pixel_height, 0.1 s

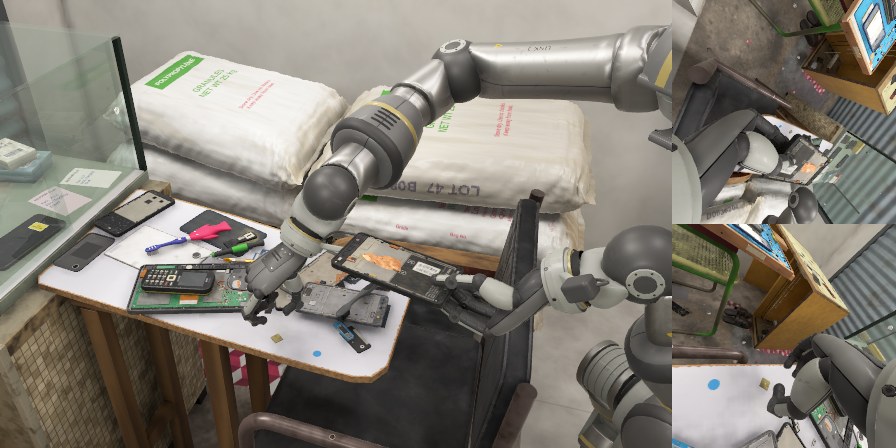R -88 606 629, -1 100 0, -87 -1 -50, 14, tips 14 21 90, 15 58 92, 5 36 62, -8 33 55, -18 33 50. L 113 431 497, -87 -6 49, 14 -98 13, 0, tips 13 -33 104, 17 -47 106, 3 -45 105, -11 -42 102, -23 -41 92. Camera 644, 0 57 82, 100 0 0

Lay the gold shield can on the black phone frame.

R274321033t500500500i500499500m500500500r500500500l500500500 L439286212t501481492i499514494m500504498r501503499l500499500
